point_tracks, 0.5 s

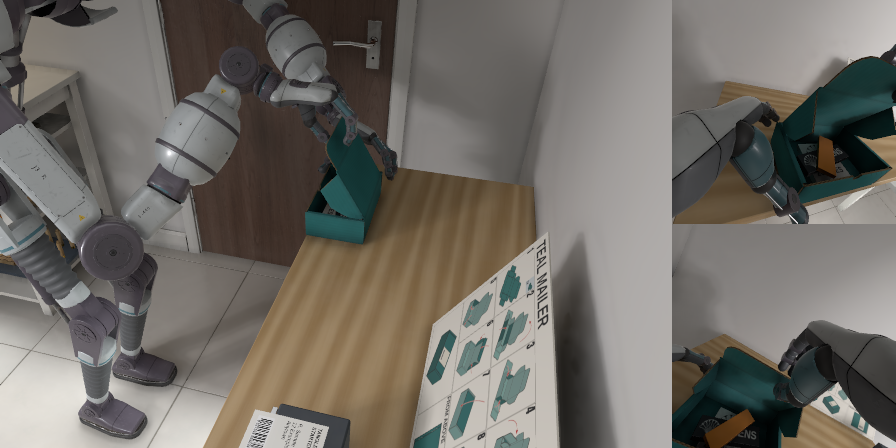R 7 -190 1205, 47 77 44, 85 -25 -46, 23, tips 22 36 153, 29 79 154, 6 79 154. L 50 -131 1406, -14 97 -21, -97 -9 24, 119, tips 21 28 143, 30 -145 144, 5 -146 144. Base. Camera 1593, 2 -80 -60
0: (311.6, 88.3, 1.153)
1: (330.0, 139.4, 1.215)
2: (346.6, 133.1, 1.195)
3: (0.022, 0.036, 0.153)
4: (0.029, 0.079, 0.154)
5: (0.006, 0.079, 0.154)
10: (360.7, 128.0, 1.431)
11: (328.3, 169.8, 1.423)
12: (381.3, 173.5, 1.389)
13: (0.021, 0.028, 0.143)
14: (0.030, -0.145, 0.144)
15: (0.005, -0.146, 0.144)
base: (0.000, 0.000, 0.000)

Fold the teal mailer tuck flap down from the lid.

0: (312.7, 89.8, 1.155)
1: (333.1, 139.9, 1.215)
2: (345.4, 135.2, 1.200)
3: (0.022, 0.043, 0.153)
4: (0.029, 0.075, 0.154)
5: (0.006, 0.073, 0.154)
10: (359.8, 133.5, 1.426)
11: (327.6, 175.7, 1.417)
12: (380.8, 179.1, 1.384)
14: (0.030, -0.140, 0.146)
15: (0.005, -0.142, 0.147)
